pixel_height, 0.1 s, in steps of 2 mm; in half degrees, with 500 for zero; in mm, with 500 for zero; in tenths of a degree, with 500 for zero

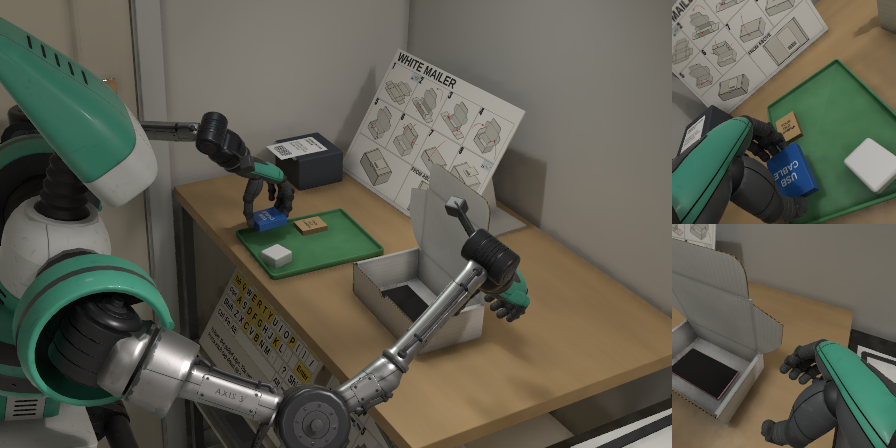R 236 875 1346, -35 86 37, 82 10 56, 60, tips 15 9 124, 21 85 125, 4 85 125, -13 85 122, -28 87 109. L -114 957 1781, 1 100 1, -84 2 -54, 58, tips 15 -9 125, 21 -82 126, 4 -82 125, -12 -83 122, -27 -79 109. Base. Camera 1834, 1 48 88, 100 -2 0

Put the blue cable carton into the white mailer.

R474303480500500500501t500500500i500500500m500500500r500500500l500500500 L268210443500500500485t500493500i500504500m500502499r500501500l500500500 B500500500
